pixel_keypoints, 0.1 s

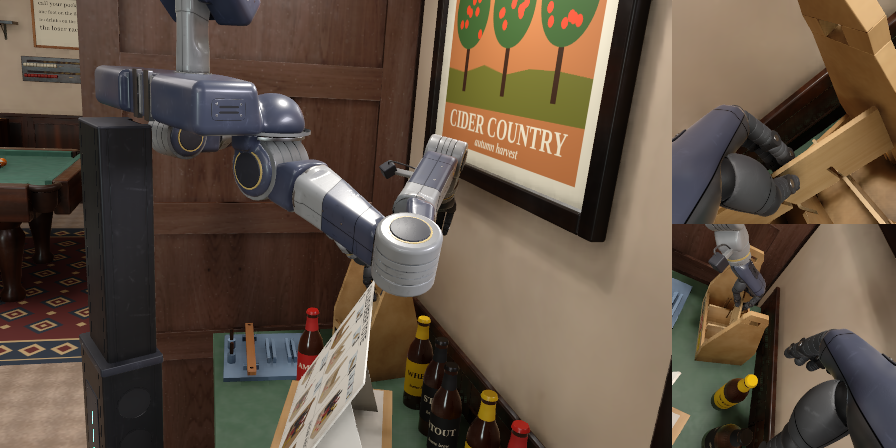R 183 46 1208, -7 96 27, 13 -26 96, 96, tips 15 -12 123, 21 106 124, 4 106 125, -13 107 122, -28 104 102. L 112 198 1576, 0 97 25, -99 3 -14, 0, tips 15 -39 124, 23 -52 126, 6 -52 125, -10 -42 56, -22 -41 52. Base. Camera 788, 6 -96 -27

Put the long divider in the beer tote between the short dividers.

R593447500 L541544500536607500545607501t506460475i495522488m498521486r500500500l501500500 B500500500
